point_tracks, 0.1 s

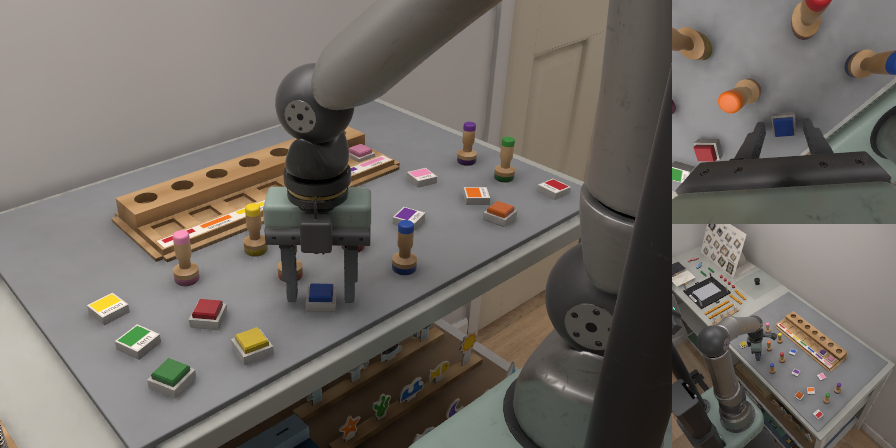R -17 74 816, 1 86 51, 100 1 -5, 54. Camera 1371, -1 -86 -51
0: (316.9, 195.4, 0.755)
1: (287.4, 287.9, 0.818)
2: (352.5, 288.8, 0.815)

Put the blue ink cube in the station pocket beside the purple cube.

0: (317.0, 196.7, 0.756)
1: (287.4, 289.1, 0.819)
2: (352.4, 290.0, 0.815)
